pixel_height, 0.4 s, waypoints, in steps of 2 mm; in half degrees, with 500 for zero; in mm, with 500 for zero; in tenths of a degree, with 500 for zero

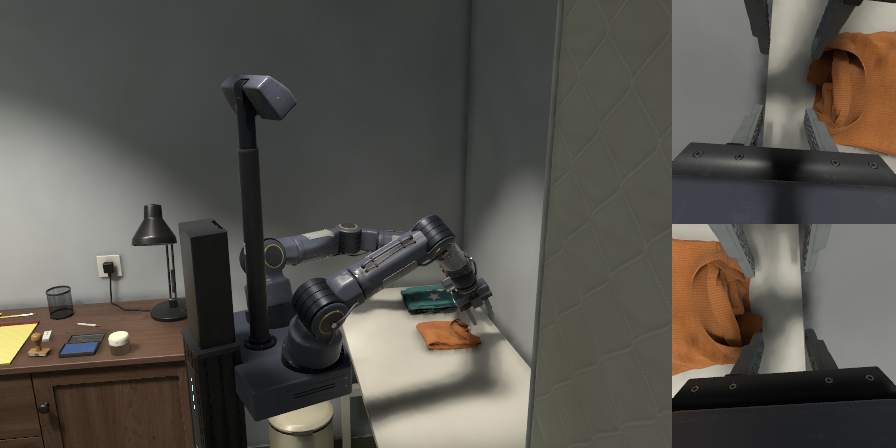R 440 851 1786, 42 88 23, 89 -45 10, 50. L 432 851 1872, 45 80 -39, -89 45 -10, 50. Base. Camera 1702, -1 29 96, 100 3 0

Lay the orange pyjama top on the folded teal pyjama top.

R442320423530487518500 L435309424526489518500 B500500500
